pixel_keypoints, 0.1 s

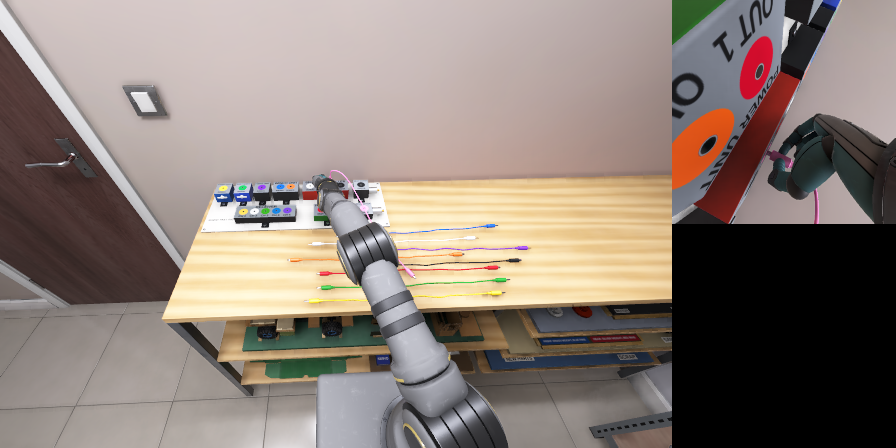R -20 -150 934, 46 -28 84, -84 -43 32, 2, tips 14 27 91, 16 45 92, 5 37 54. Base. Camera 644, 0 -68 -73

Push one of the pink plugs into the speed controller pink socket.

R475446509495439510492437506t504521487i504481484m500500499 B500500500
